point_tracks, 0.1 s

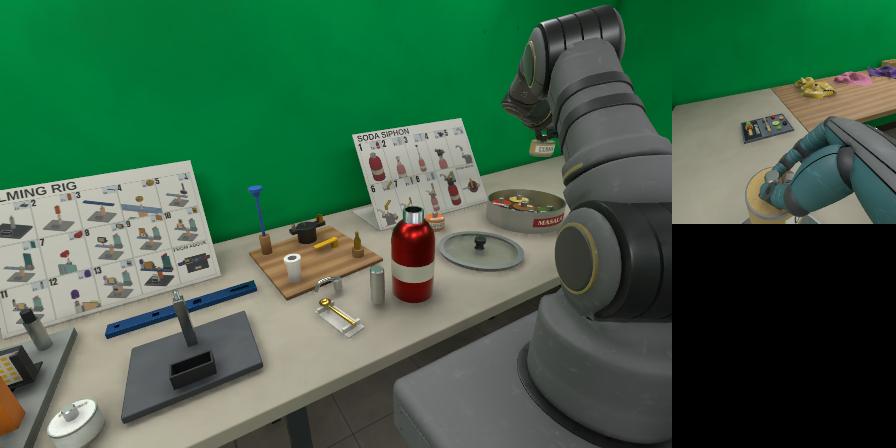R 542 -226 837, 24 28 93, 97 2 -25, 4, tips 14 26 104, 13 49 105, 6 38 53. Base. Camera 415, -8 -91 -40
0: (564.4, 107.3, 0.725)
1: (539.5, 135.9, 0.840)
2: (550.0, 135.5, 0.834)
3: (0.014, 0.026, 0.104)
4: (0.013, 0.049, 0.105)
5: (0.006, 0.038, 0.053)
base: (0.000, 0.000, 0.000)

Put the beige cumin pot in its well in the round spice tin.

0: (564.0, 130.9, 0.771)
1: (543.2, 154.8, 0.885)
2: (551.6, 154.6, 0.879)
3: (0.015, 0.037, 0.101)
4: (0.015, 0.038, 0.101)
